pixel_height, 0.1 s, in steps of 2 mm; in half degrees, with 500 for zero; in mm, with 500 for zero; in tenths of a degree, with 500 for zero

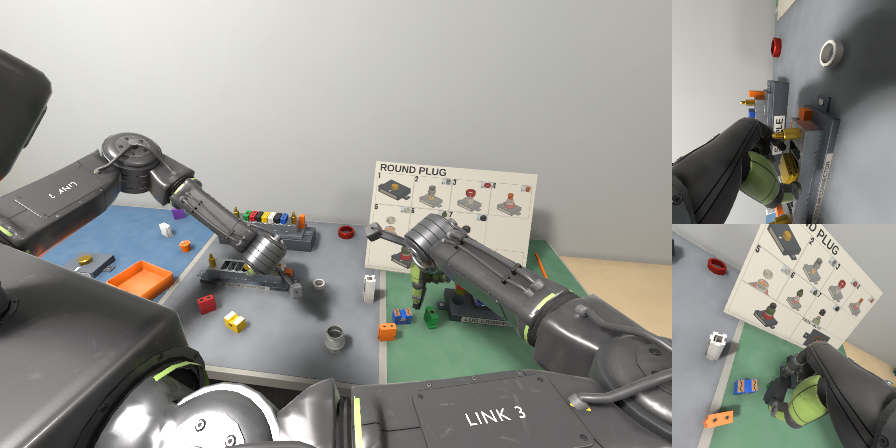R 187 468 500, 0 100 0, 46 0 89, 19, tips 16 23 124, 15 69 125, 6 45 63, -10 43 56, -22 42 51. L -188 528 648, -59 73 33, -47 2 -88, 32, tips 15 -15 124, 15 -79 125, 6 -44 74, -10 -40 66, -22 -39 59. Base. Camera 1463, 1 52 85, 100 -2 0

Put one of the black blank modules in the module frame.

R419290498500500500485t501511498i501488497m500500500r500500500l500500500 L258264468500500500492t500495500i500505500m500501499r500500499l500500500
